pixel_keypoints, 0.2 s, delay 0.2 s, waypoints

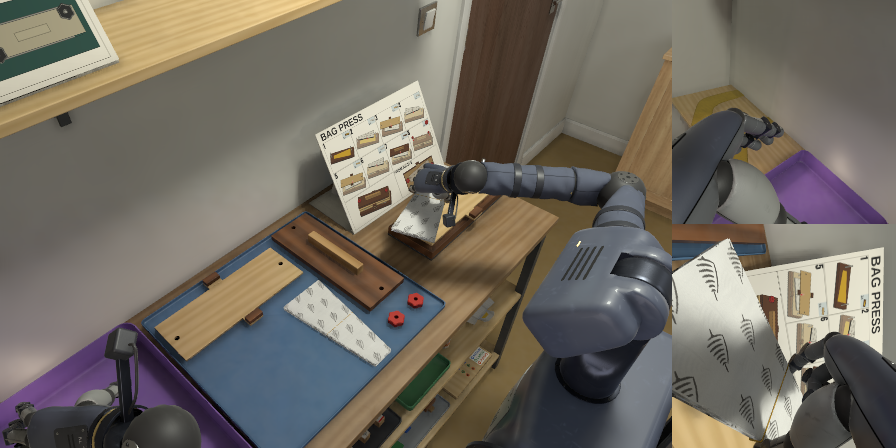R 245 -75 1355, 26 22 94, -91 -28 32, 49, tips 15 3 125, 15 90 126, 6 45 62, -10 42 56, -22 42 51. L -330 221 658, -31 0 95, 93 -20 31, 96, tips 15 12 123, 21 -106 124, 4 -106 125, -13 -107 122, -28 -104 102. Camera 1029, -1 -73 -68

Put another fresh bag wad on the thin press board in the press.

R603409555622439545604427547t500512500i501488501m500500500r500499500l501499501 L220813500288739500189780500
